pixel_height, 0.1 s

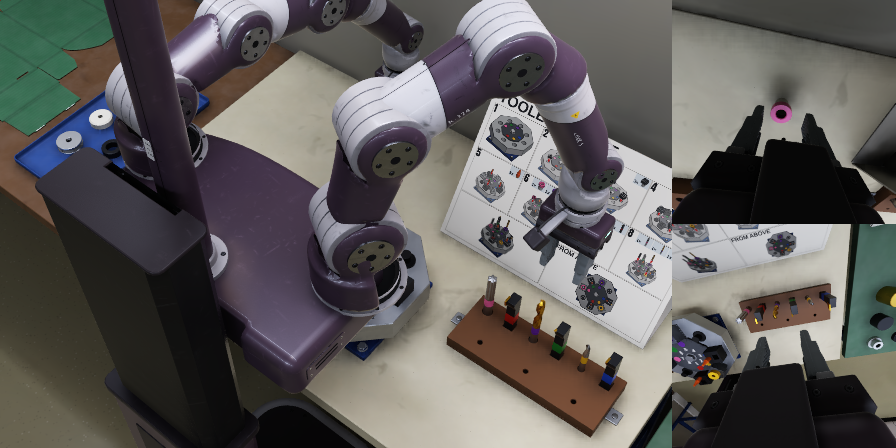R 295 1106 817, -1 100 0, 77 1 -64, 45. L 77 1296 1322, 0 100 0, 77 0 -64, 56. Base. Camera 1362, -3 77 63, 100 4 0

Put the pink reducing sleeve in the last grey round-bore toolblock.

R561264258500500500500 L398120069500500500500 B499500500
